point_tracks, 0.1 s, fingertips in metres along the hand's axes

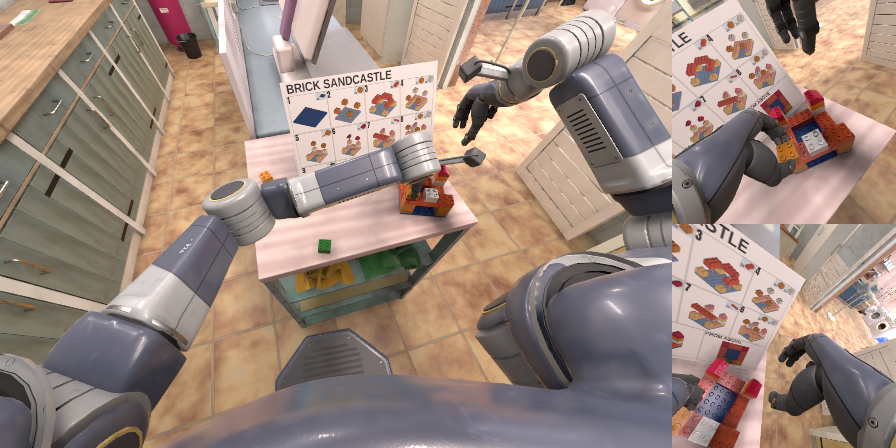R 304 -222 541, 0 52 85, 9 -85 52, 49, tips 15 15 124, 24 78 125, 6 79 125, -10 40 66, -21 39 60. L 201 -89 588, 24 54 80, -9 84 -54, 25, tips 14 -28 124, 23 -68 125, 7 -68 125, -10 -43 56, -22 -42 51. Base. Camera 1389, 0 -54 -84
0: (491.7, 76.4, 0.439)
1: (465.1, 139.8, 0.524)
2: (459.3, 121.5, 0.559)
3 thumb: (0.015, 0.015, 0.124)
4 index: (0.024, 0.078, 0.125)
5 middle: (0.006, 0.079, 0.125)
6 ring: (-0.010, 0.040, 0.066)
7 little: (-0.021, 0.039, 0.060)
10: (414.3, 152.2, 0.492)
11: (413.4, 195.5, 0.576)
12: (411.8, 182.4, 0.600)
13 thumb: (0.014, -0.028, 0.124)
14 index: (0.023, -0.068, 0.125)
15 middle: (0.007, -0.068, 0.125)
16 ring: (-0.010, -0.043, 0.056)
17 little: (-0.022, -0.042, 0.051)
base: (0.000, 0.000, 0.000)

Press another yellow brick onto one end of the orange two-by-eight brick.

0: (491.7, 76.4, 0.439)
1: (465.1, 139.8, 0.523)
2: (459.3, 121.5, 0.559)
4 index: (0.024, 0.079, 0.125)
10: (414.2, 152.3, 0.494)
11: (413.1, 193.2, 0.582)
12: (411.9, 184.3, 0.598)
13 thumb: (0.018, -0.065, 0.107)
14 index: (0.021, -0.047, 0.118)
15 middle: (0.005, -0.049, 0.116)
16 ring: (-0.011, -0.043, 0.056)
